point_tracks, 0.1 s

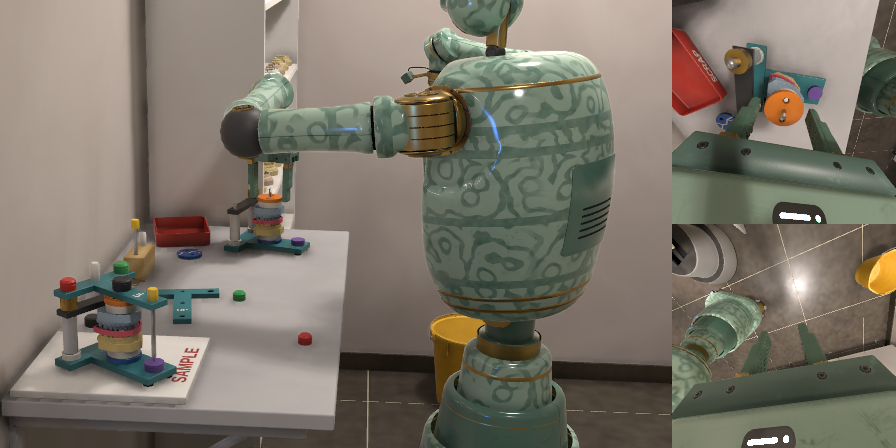R 247 -216 2392, -3 96 26, 16 -25 95, 40. L -138 -63 2078, -3 96 27, 92 13 -36, 64. Base. Camera 1486, 3 -96 -28
0: (439.8, 84.1, 2.360)
1: (436.2, 136.0, 2.363)
2: (437.7, 131.8, 2.420)
10: (269.8, 136.5, 2.045)
11: (287.3, 195.2, 2.062)
12: (251.2, 190.4, 2.093)
base: (0.000, 0.000, 0.000)

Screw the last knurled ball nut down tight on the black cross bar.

0: (439.8, 84.1, 2.360)
1: (436.2, 135.9, 2.363)
2: (437.7, 131.8, 2.420)
10: (269.6, 134.2, 2.044)
11: (287.2, 193.0, 2.061)
12: (251.1, 188.2, 2.091)
